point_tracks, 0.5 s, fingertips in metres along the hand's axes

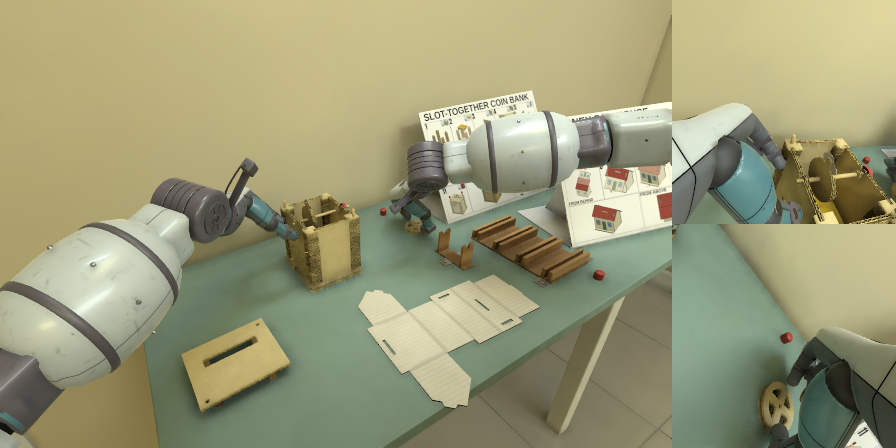R 212 -3 971, 43 68 60, -42 -44 79, 34, tips 24 21 138, 24 96 140, 8 55 93. L -109 4 765, 65 40 64, 49 42 -76, 29, tips 21 -24 153, 22 -92 155, 9 -54 93. Base. Camera 517, -6 -86 -51
0: (401.5, 188.4, 0.899)
1: (422.5, 226.5, 0.950)
2: (410.2, 217.6, 0.992)
3 thumb: (0.024, 0.021, 0.138)
4 index: (0.024, 0.096, 0.140)
5 middle: (0.008, 0.055, 0.093)
10: (233.7, 199.1, 0.689)
11: (286.6, 230.0, 0.747)
12: (277.5, 220.0, 0.784)
13 thumb: (0.021, -0.024, 0.153)
14 index: (0.022, -0.092, 0.155)
15 middle: (0.009, -0.054, 0.093)
base: (0.000, 0.000, 0.000)

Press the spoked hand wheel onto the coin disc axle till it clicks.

0: (401.4, 191.2, 0.903)
1: (420.4, 227.6, 0.960)
2: (411.8, 221.2, 0.990)
3 thumb: (0.023, 0.025, 0.137)
4 index: (0.024, 0.092, 0.139)
5 middle: (0.008, 0.055, 0.090)
10: (233.7, 199.0, 0.688)
11: (286.6, 229.9, 0.746)
12: (277.5, 219.9, 0.784)
14 index: (0.021, -0.092, 0.155)
15 middle: (0.009, -0.054, 0.092)
